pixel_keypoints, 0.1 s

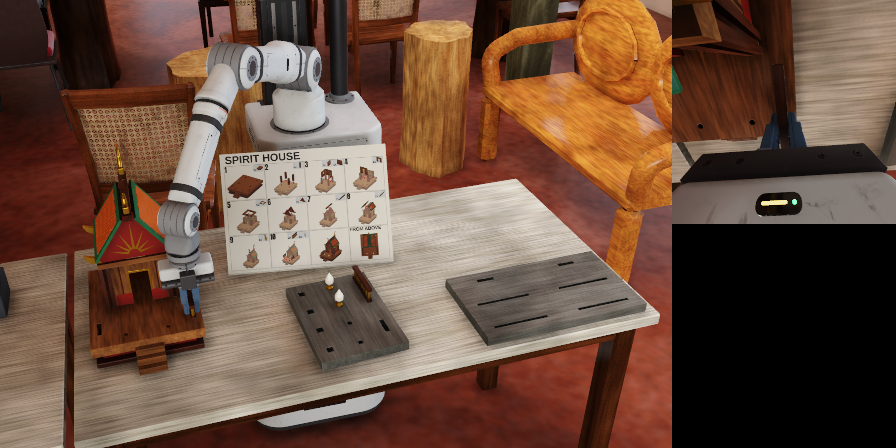R -315 180 1661, 2 85 52, 96 -16 23, 11. Base. Camera 1105, -2 -85 -52

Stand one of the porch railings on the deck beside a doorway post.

R350560503352629504361626502 B500500500
